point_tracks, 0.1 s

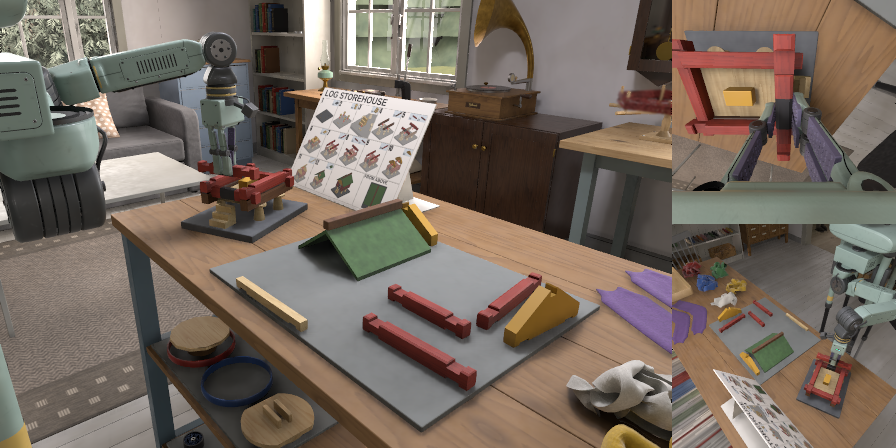R -243 -132 1167, 0 93 37, -45 33 -83, 19. Base. Camera 1253, 0 -93 -37
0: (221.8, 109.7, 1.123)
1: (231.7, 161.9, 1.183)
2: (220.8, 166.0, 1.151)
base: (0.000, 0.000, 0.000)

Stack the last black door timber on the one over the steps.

0: (221.9, 111.9, 1.127)
1: (230.2, 164.4, 1.183)
2: (222.1, 167.4, 1.158)
